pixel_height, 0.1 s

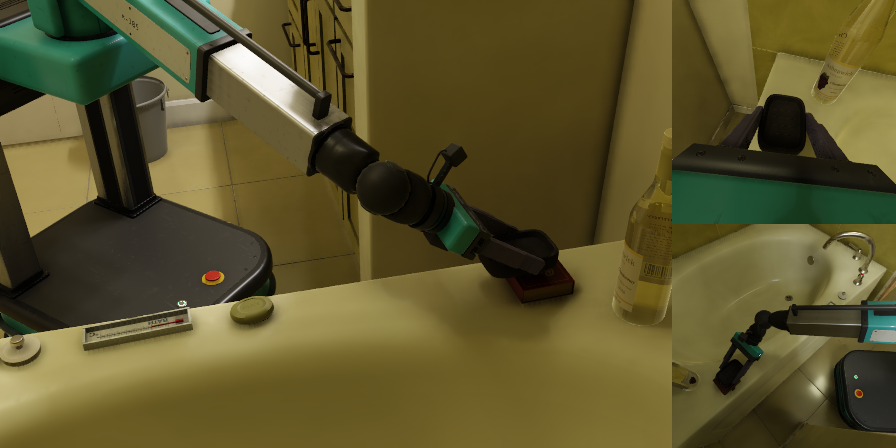R 249 743 997, 79 58 22, 27 0 -96, 78. Camera 814, -2 57 82, 100 4 0

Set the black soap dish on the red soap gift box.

R532248069500500500490
